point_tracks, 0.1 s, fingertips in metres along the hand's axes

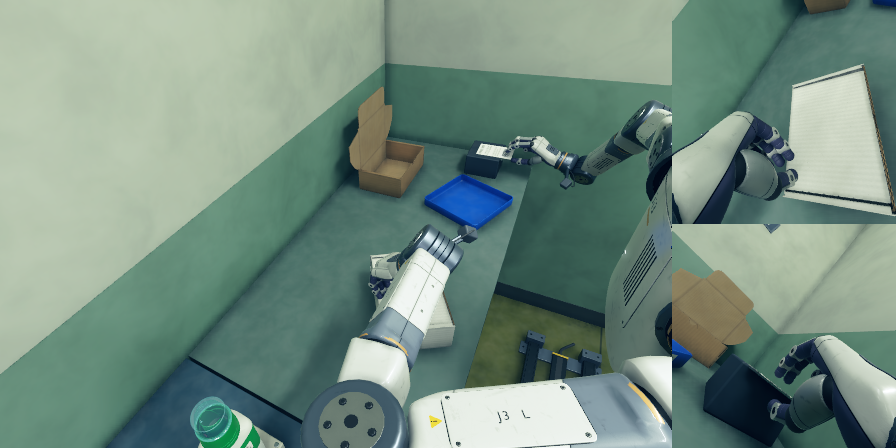R 605 -238 1299, -63 2 78, -49 -79 -37, 27, tips 15 26 124, 23 68 125, 6 68 125, -10 40 66, -22 39 60. L 136 147 794, 13 79 60, 52 46 -72, 10, tips 15 -34 125, 21 -59 125, 4 -59 125, -13 -60 122, -28 -62 109. Base. Camera 1564, -9 -76 -64
0: (549.0, 147.3, 1.206)
1: (513.8, 159.5, 1.308)
2: (509.4, 147.6, 1.290)
3 thumb: (0.015, 0.026, 0.124)
4 index: (0.023, 0.068, 0.125)
5 middle: (0.006, 0.068, 0.125)
6 ring: (-0.010, 0.040, 0.066)
7 little: (-0.022, 0.039, 0.060)
10: (398.2, 250.1, 0.723)
11: (404.7, 297.3, 0.784)
12: (395.5, 288.9, 0.805)
13 thumb: (0.015, -0.034, 0.125)
14 index: (0.021, -0.059, 0.125)
15 middle: (0.004, -0.059, 0.125)
16 ring: (-0.013, -0.060, 0.122)
17 little: (-0.028, -0.062, 0.109)
base: (0.000, 0.000, 0.000)

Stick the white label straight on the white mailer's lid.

0: (549.0, 147.3, 1.206)
1: (513.6, 158.9, 1.307)
2: (509.7, 148.2, 1.291)
3 thumb: (0.015, 0.030, 0.124)
4 index: (0.023, 0.064, 0.125)
5 middle: (0.006, 0.064, 0.125)
10: (398.3, 250.3, 0.723)
11: (404.7, 297.4, 0.784)
12: (395.6, 289.1, 0.805)
13 thumb: (0.015, -0.035, 0.125)
14 index: (0.021, -0.060, 0.126)
15 middle: (0.004, -0.060, 0.126)
16 ring: (-0.013, -0.060, 0.121)
